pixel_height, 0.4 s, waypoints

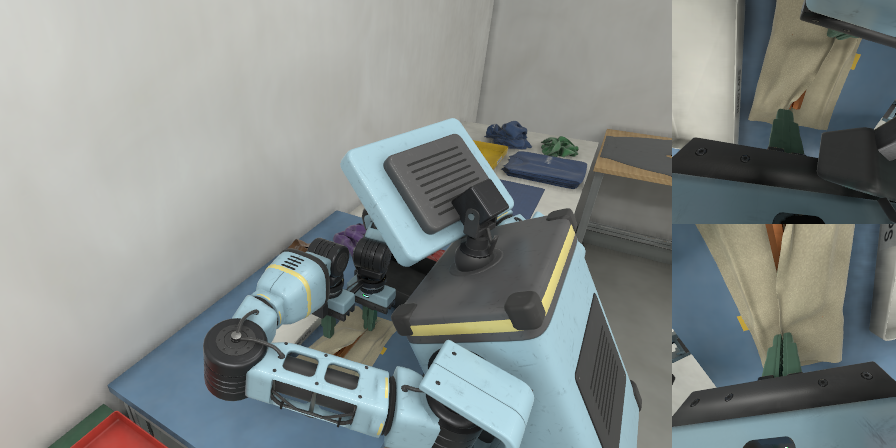R 79 785 847, -1 100 -1, -84 0 55, 2. L -22 737 773, 0 100 0, 84 0 -55, 0. Base. Camera 821, 0 50 86, 100 1 0

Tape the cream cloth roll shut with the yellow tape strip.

R369324033500500500501 L328330084500500500501 B500500500
